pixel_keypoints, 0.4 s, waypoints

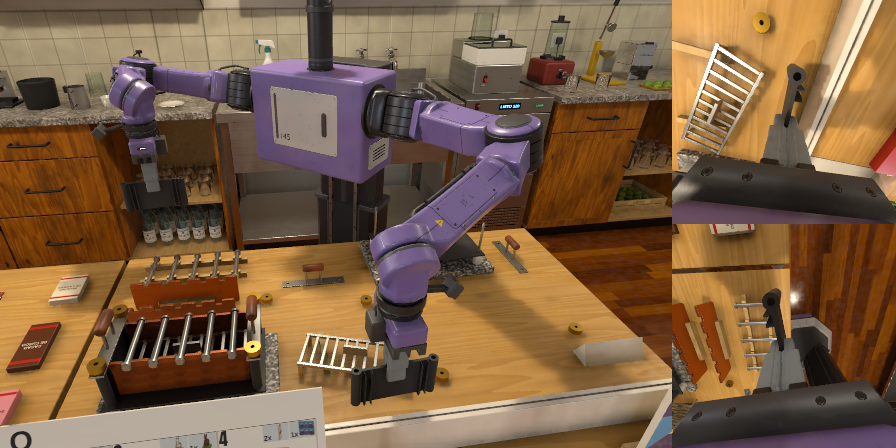R -429 -91 1018, -1 86 50, -29 -48 83, 4. L 90 224 668, 0 87 49, 22 48 -85, 4. Base. Camera 636, 0 -87 -49

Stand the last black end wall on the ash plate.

R332366493343442497340439489 L541501438539614446538601442
